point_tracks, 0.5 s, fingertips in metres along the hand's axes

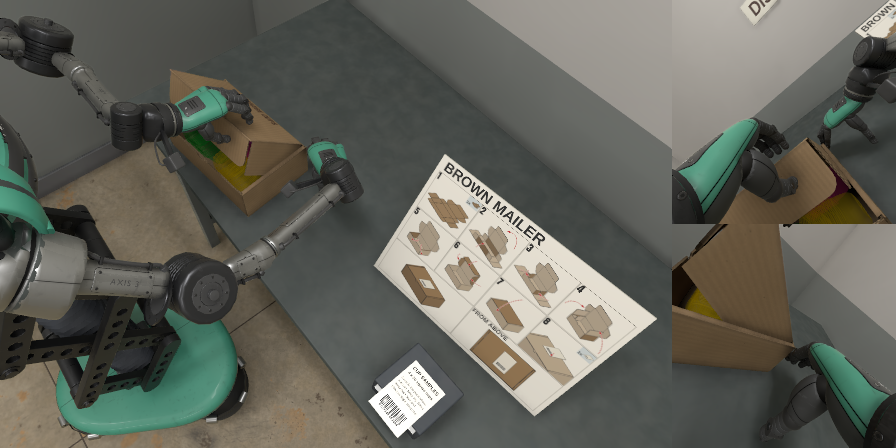R -42 -113 1114, -9 30 95, -26 -93 27, 96, tips 15 -12 123, 18 104 125, 4 106 125, -13 107 121, -28 105 102. L -198 -191 978, 34 17 92, -71 69 14, 42, tips 13 -18 124, 21 -75 125, 4 -75 125, -12 -76 122, -27 -78 109. Base. Camera 1794, 2 -49 -87
0: (319.4, 149.7, 1.000)
1: (322.8, 196.4, 1.099)
2: (310.1, 150.3, 1.130)
3 thumb: (0.015, -0.012, 0.123)
4 index: (0.018, 0.104, 0.125)
5 middle: (0.004, 0.106, 0.125)
6 ring: (-0.013, 0.107, 0.121)
7 little: (-0.028, 0.105, 0.102)
10: (199.5, 103.6, 0.867)
11: (224.7, 138.4, 0.982)
12: (246.2, 116.2, 0.974)
13 thumb: (0.013, -0.018, 0.124)
14 index: (0.021, -0.075, 0.125)
15 middle: (0.004, -0.075, 0.125)
16 ring: (-0.012, -0.076, 0.122)
17 little: (-0.027, -0.078, 0.109)
base: (0.000, 0.000, 0.000)

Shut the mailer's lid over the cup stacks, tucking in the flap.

0: (319.5, 149.8, 1.001)
1: (322.9, 196.4, 1.099)
2: (310.2, 150.4, 1.130)
3 thumb: (0.015, -0.013, 0.123)
4 index: (0.024, 0.108, 0.124)
6 ring: (-0.013, 0.106, 0.121)
7 little: (-0.028, 0.105, 0.103)
10: (199.7, 103.7, 0.868)
11: (224.5, 139.0, 0.983)
12: (246.8, 115.8, 0.974)
13 thumb: (0.018, -0.016, 0.124)
14 index: (0.021, -0.076, 0.125)
